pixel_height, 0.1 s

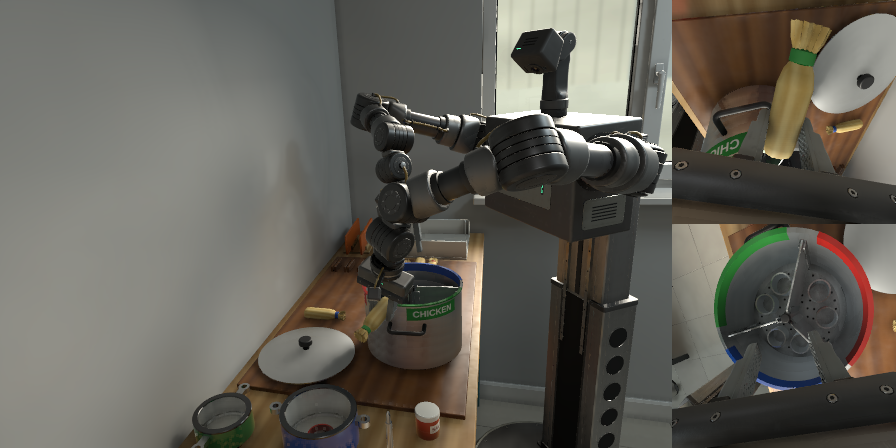R 143 439 1106, 8 95 -30, -93 18 33, 54. L 57 508 922, -10 94 33, -80 -28 53, 32. Base. Camera 709, -3 31 95, 100 9 0

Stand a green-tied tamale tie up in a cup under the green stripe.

R407244285491521489500 L389302215504543519497 B500500500
